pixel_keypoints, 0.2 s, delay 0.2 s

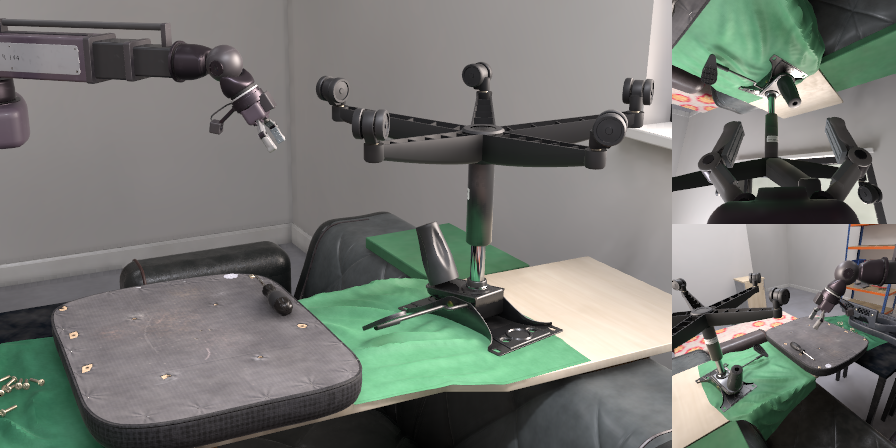R -117 -157 1813, 53 83 18, 15 -30 94, 70. Camera 729, -1 -95 -30

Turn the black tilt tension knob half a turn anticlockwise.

R409343508438426508447409508
